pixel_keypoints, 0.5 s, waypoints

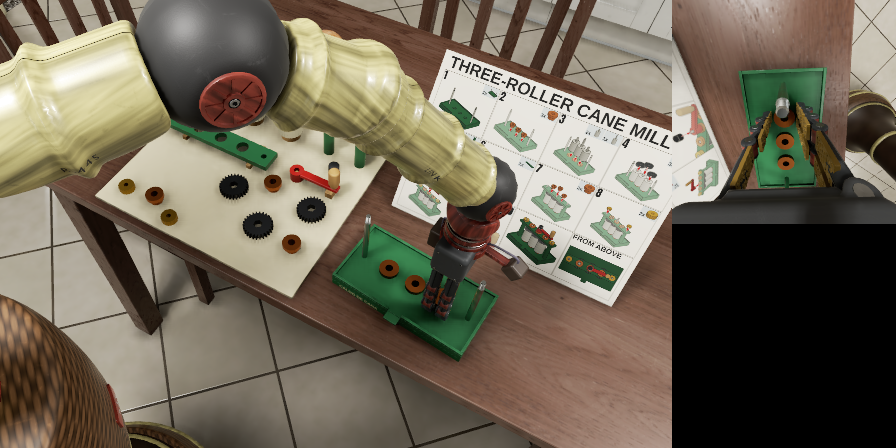R 176 114 957, -2 57 82, -58 66 -48, 40. Camera 898, 1 -57 -82

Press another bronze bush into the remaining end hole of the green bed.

R623537486613585482602609494
